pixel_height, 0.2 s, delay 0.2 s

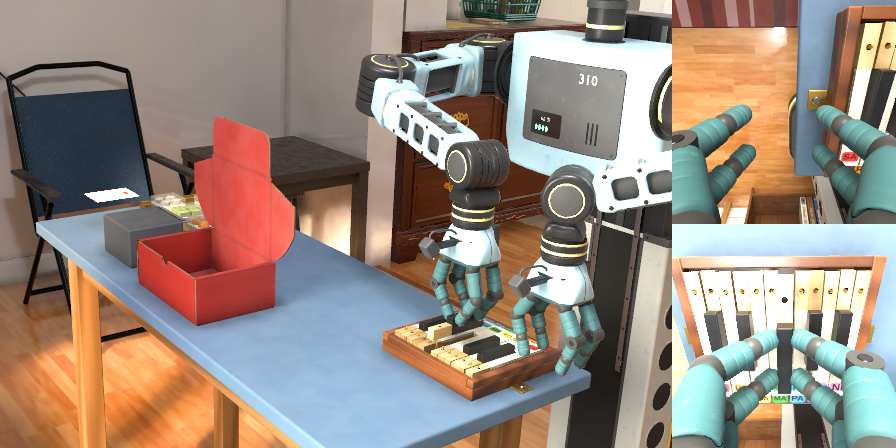R 204 517 1211, 0 100 0, -59 0 81, 7, tips 19 -11 131, 19 12 131, -19 12 131, -19 -11 131. L 307 525 1099, 0 100 0, -58 0 81, 49, tips 19 32 131, 19 -33 131, -19 -32 131, -19 32 131. Base. Camera 595, 1 31 95, 100 -3 0

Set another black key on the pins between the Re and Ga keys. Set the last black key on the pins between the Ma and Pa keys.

R462310078500500500493t500511495i500483491m500481491r500519490 L550351071500500500501t500500500i500500500m500500500r500500500 B500500500
